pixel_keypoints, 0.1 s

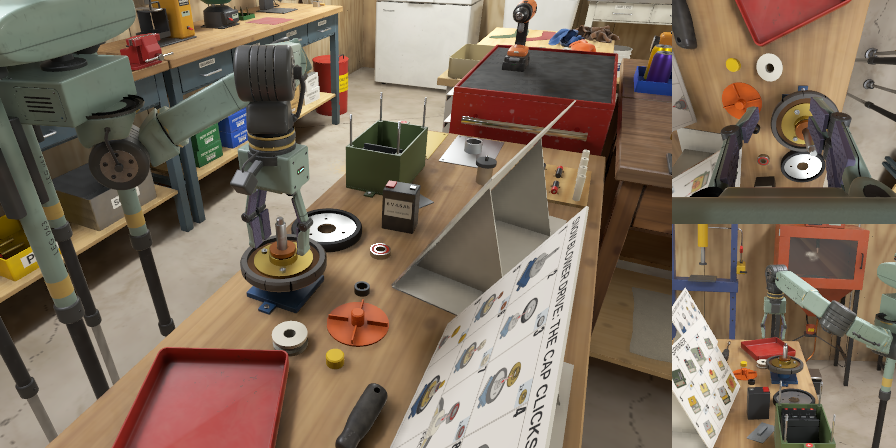R -83 21 739, 2 85 52, -90 -22 39, 64. Base. Camera 570, -2 -85 -53

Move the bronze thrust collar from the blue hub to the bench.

R437371545465487544421470541 B500500500
